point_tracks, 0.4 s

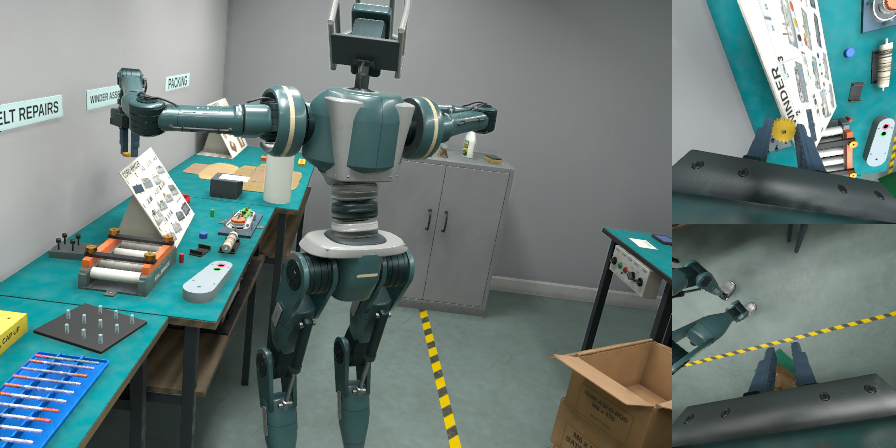R 167 -195 2018, -12 95 30, 7 -29 95, 22. L -610 -213 1698, -12 95 30, 88 24 -41, 30. Base. Camera 644, 12 -95 -30
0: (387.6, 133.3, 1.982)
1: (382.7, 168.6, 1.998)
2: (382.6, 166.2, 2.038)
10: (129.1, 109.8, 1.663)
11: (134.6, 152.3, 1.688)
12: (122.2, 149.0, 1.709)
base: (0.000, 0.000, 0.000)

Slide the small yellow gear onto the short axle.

0: (387.5, 133.4, 1.982)
1: (382.6, 168.6, 1.998)
2: (382.5, 166.2, 2.038)
10: (161.2, 118.2, 1.734)
11: (165.6, 158.6, 1.762)
12: (154.7, 156.0, 1.777)
